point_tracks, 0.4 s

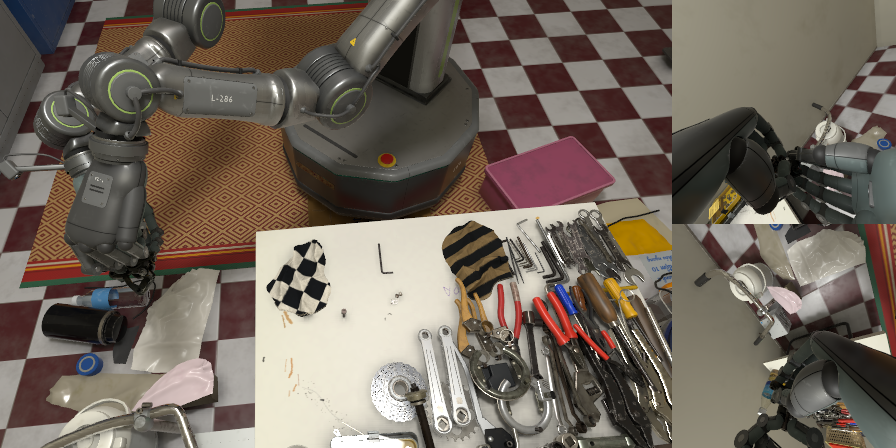R -325 67 645, 49 74 -47, 4 51 86, 2, tips 17 44 148, 25 63 149, 4 63 148, -15 61 144, -33 62 130. L -308 45 622, 0 57 82, 31 -78 54, 0, tips 21 -43 127, 22 -66 129, 8 -54 74, -12 -52 66, -26 -50 60. Camera 830, -1 -52 -85
0: (104.2, 210.3, 0.702)
1: (118.8, 264.1, 0.636)
2: (125.5, 270.1, 0.655)
3: (0.017, 0.044, 0.148)
4: (0.025, 0.063, 0.149)
5: (0.004, 0.063, 0.148)
6: (-0.015, 0.061, 0.144)
7: (-0.033, 0.062, 0.130)
10: (86.5, 204.4, 0.523)
11: (130.1, 247.9, 0.627)
12: (122.3, 259.0, 0.616)
13: (0.021, -0.043, 0.127)
14: (0.022, -0.066, 0.129)
15: (0.008, -0.054, 0.074)
16: (-0.012, -0.052, 0.066)
17: (-0.026, -0.050, 0.060)

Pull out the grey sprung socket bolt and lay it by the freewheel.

0: (104.2, 210.1, 0.701)
1: (119.0, 264.1, 0.637)
2: (125.2, 269.7, 0.654)
3: (0.021, 0.080, 0.131)
4: (0.023, 0.040, 0.138)
5: (0.005, 0.053, 0.143)
6: (-0.014, 0.056, 0.141)
10: (85.6, 203.0, 0.520)
11: (129.6, 246.9, 0.625)
12: (121.7, 258.1, 0.614)
13: (0.022, -0.048, 0.125)
14: (0.023, -0.061, 0.126)
15: (0.008, -0.053, 0.075)
16: (-0.013, -0.052, 0.066)
